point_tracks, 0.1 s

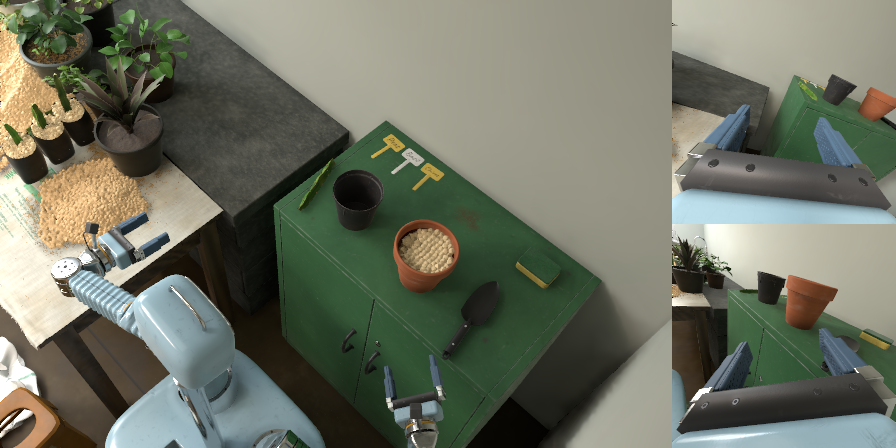R 166 318 1440, -8 -79 60, 92 -30 -26, 94. L -454 11 1616, 73 -51 46, 68 50 -54, 90. Camera 2332, 4 -55 -83
0: (418.7, 419.4, 1.368)
1: (385.8, 372.6, 1.455)
2: (434.7, 360.4, 1.425)
10: (109.2, 252.8, 1.561)
11: (164.2, 238.8, 1.586)
12: (140.7, 216.5, 1.646)

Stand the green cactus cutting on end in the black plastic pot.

0: (418.8, 419.4, 1.368)
1: (385.8, 372.6, 1.455)
2: (434.6, 360.3, 1.425)
10: (119.7, 247.8, 1.558)
11: (171.8, 233.3, 1.601)
12: (153.9, 217.3, 1.643)
